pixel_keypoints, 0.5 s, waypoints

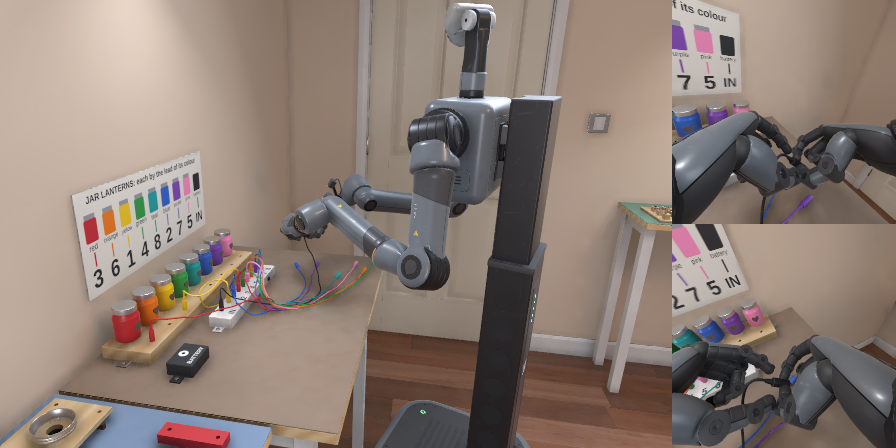R -88 46 1487, -40 85 -34, -63 1 78, 0, tips 17 35 107, 25 56 109, 6 45 63, -14 43 57. L -97 30 1457, 27 46 85, 88 25 -41, 8, tips 24 -26 124, 25 -67 125, 6 -35 75, -12 -33 68. Base. Camera 617, 1 -95 -31

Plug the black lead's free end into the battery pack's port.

R487472499474520497468520502t503507497i499493496m500500500r500500500 L455487501471515503466512500t500491499i500506499m500500500r500500500 B500500500
